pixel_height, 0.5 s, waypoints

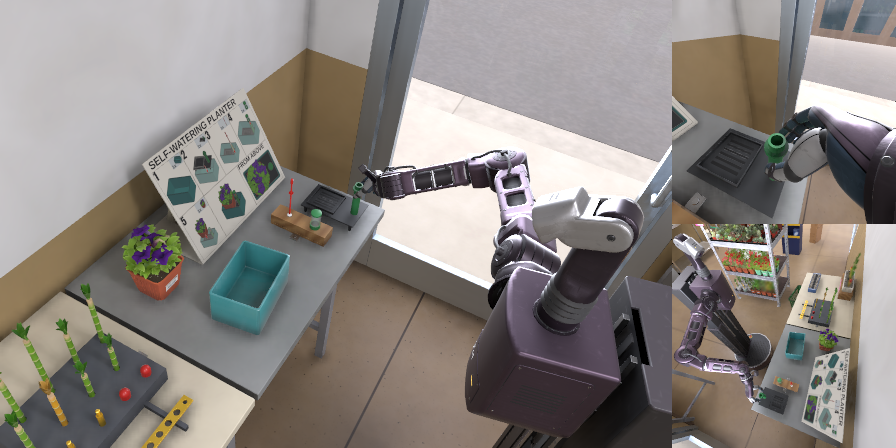R 176 964 1136, -52 82 23, 42 1 91, 40, tips 13 14 105, 18 67 106, 3 66 105, -10 67 103, -23 68 92. Base. Camera 1084, 8 69 72, 99 -11 0

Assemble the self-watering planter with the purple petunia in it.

R356190111500500500495t500504500i500495500m500496500r500496500l500496500 B500500500
